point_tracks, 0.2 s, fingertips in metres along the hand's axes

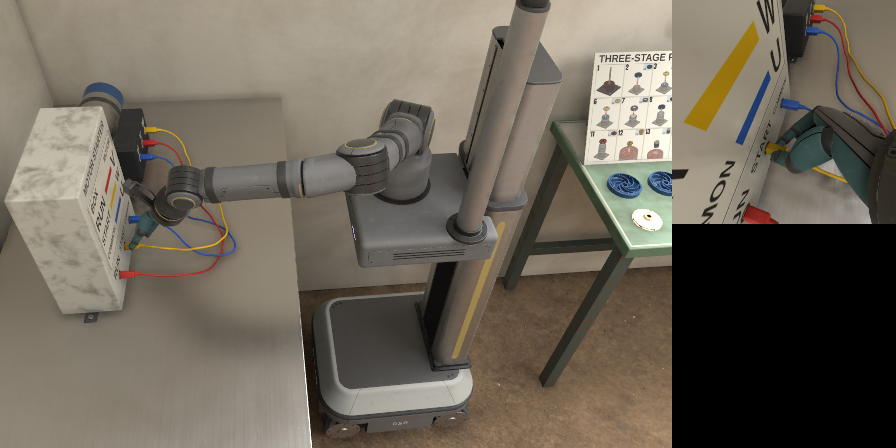R -400 37 1165, -64 74 19, -6 -29 96, 0, tips 11 30 103, 13 49 106, 5 38 53. Base. Camera 943, 4 -69 -73
0: (168.6, 196.3, 1.142)
1: (131.3, 243.6, 1.155)
2: (134.1, 240.2, 1.174)
3 thumb: (0.011, 0.030, 0.103)
4 index: (0.013, 0.049, 0.106)
5 middle: (0.005, 0.038, 0.053)
base: (0.000, 0.000, 0.000)

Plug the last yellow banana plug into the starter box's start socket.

0: (170.6, 196.2, 1.145)
1: (133.1, 243.4, 1.156)
2: (135.8, 240.1, 1.176)
3 thumb: (0.019, 0.063, 0.083)
4 index: (0.021, 0.012, 0.081)
5 middle: (0.005, 0.038, 0.052)
